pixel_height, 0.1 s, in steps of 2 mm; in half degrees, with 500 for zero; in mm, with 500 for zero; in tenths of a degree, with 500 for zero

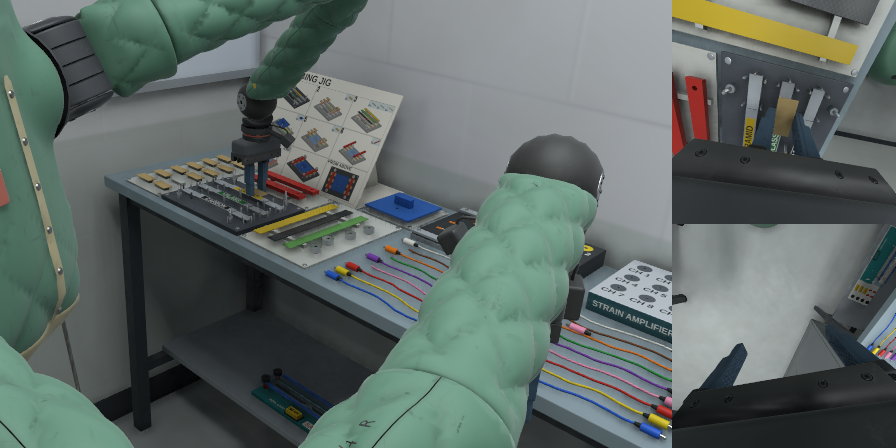R 210 428 637, 0 100 0, 19 0 98, 110. L -153 608 1610, 0 100 0, -69 0 -73, 24. Base. Camera 1500, 2 39 92, 100 -5 0

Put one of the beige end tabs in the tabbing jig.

R517372536 L257196437500500500494 B500500500
